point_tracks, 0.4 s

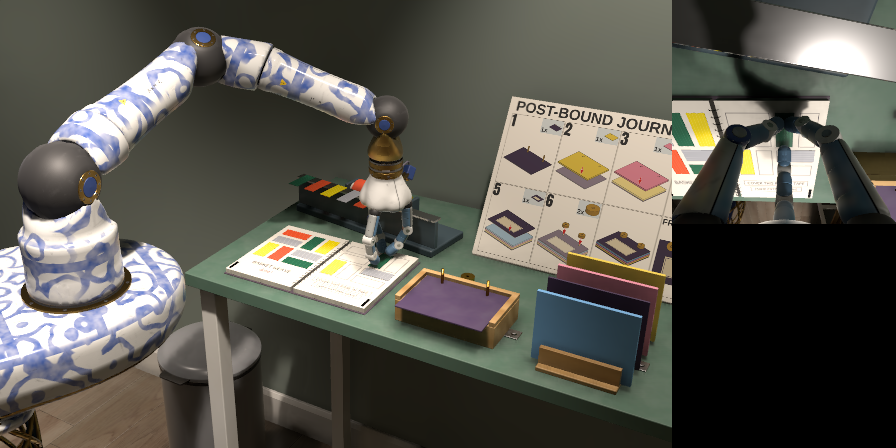R 89 43 1598, 2 89 46, 48 40 -78, 20, tips 0 -8 147, 7 4 147, -32 19 146. Base. Camera 762, -1 -90 -43
0: (384.7, 187.0, 1.542)
1: (378.2, 242.1, 1.613)
2: (389.9, 251.4, 1.582)
3: (0.000, -0.008, 0.147)
4: (0.007, 0.004, 0.147)
5: (-0.032, 0.019, 0.146)
base: (0.000, 0.000, 0.000)

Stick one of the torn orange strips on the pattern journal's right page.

0: (350.7, 170.9, 1.522)
1: (357.4, 208.2, 1.628)
2: (374.5, 228.6, 1.581)
3: (0.000, -0.025, 0.147)
4: (0.021, 0.012, 0.147)
5: (-0.039, 0.022, 0.146)
